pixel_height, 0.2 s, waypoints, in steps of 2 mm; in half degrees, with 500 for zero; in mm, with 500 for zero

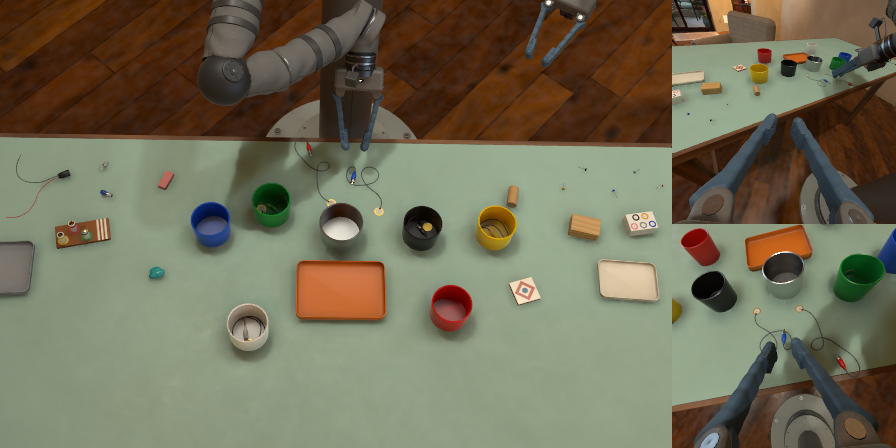R 86 1552 1033, -3 76 -65, -100 0 5, 23. L 483 1479 1219, -50 42 -76, -82 5 57, 23. Camera 2422, 3 88 47, 100 -3 0

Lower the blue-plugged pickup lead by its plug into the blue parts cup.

R353153426500499501500 L538055471500501500500
